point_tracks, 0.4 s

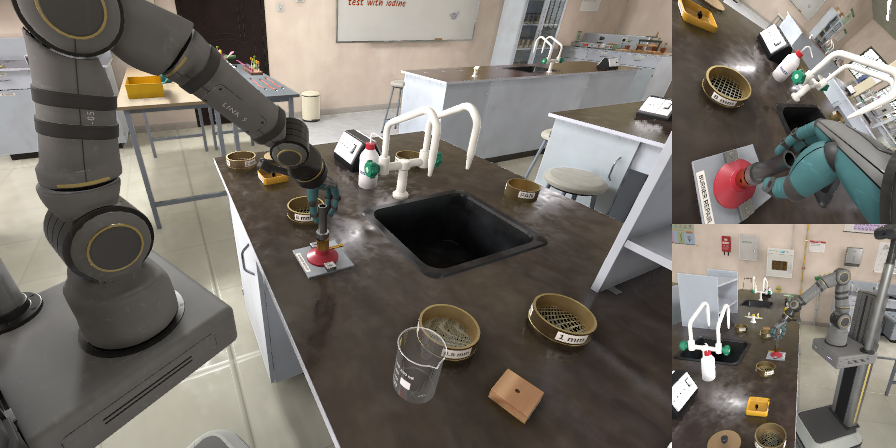R -28 -21 766, -2 86 51, 60 -40 70, 30, tips 12 18 104, 20 60 105, 6 60 105. Camera 503, 2 -85 -52
0: (322.1, 160.8, 0.705)
1: (314.5, 217.9, 0.749)
2: (328.8, 209.2, 0.783)
3: (0.012, 0.018, 0.104)
4: (0.020, 0.060, 0.105)
5: (0.006, 0.060, 0.105)

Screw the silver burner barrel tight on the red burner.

0: (321.4, 159.7, 0.705)
1: (323.8, 217.8, 0.747)
2: (319.4, 206.9, 0.788)
4: (0.020, 0.059, 0.105)
